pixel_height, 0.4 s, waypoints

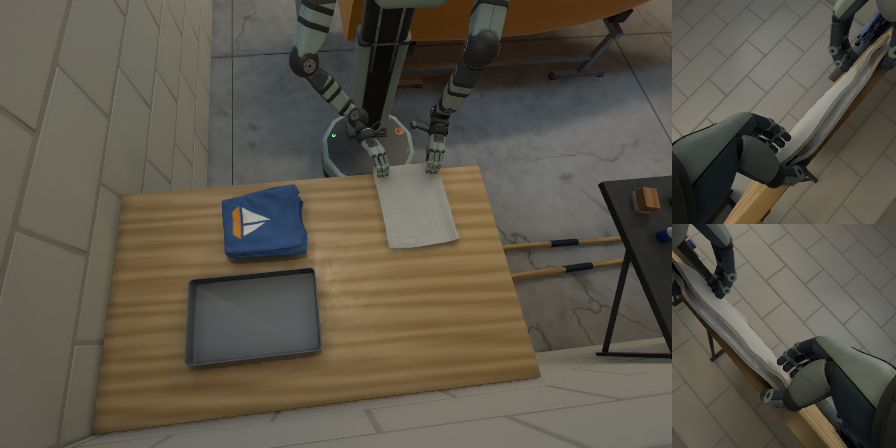R 189 974 559, 27 70 -66, 26 -71 -65, 37, tips 13 15 104, 18 64 105, 4 65 105, -11 63 102. L 349 978 576, -13 71 -69, 11 70 70, 38, tips 13 -14 104, 18 -64 105, 3 -65 105, -11 -64 102. Base. Camera 982, 3 94 35, 100 -3 0

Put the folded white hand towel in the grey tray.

R381170009501500500490t500505500i500495500m500495500r500496500 L427166005501500499484t501485498i499508499m500506499r500506500 B500501500
